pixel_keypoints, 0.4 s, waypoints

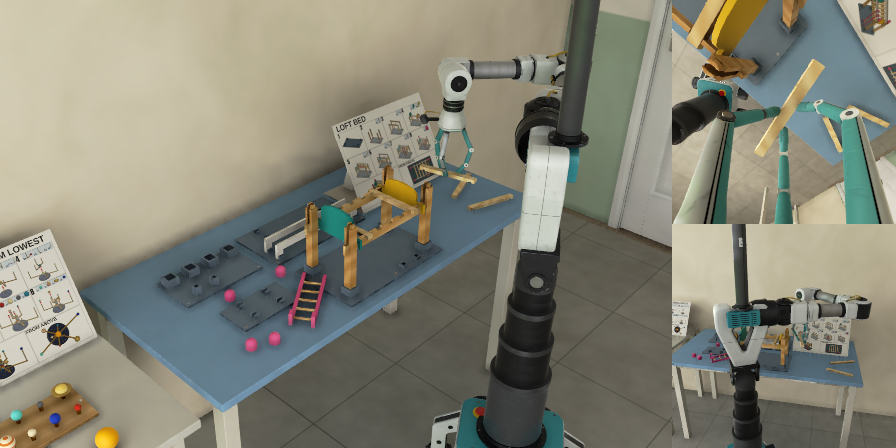R 333 -156 2338, 0 85 52, 51 -45 73, 32, tips 0 -12 200, 23 14 200, -24 13 199. Base. Camera 1296, 0 -85 -52

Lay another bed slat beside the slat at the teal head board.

R577365445571426449578418444t500510497i497492499m504492498 B500500500
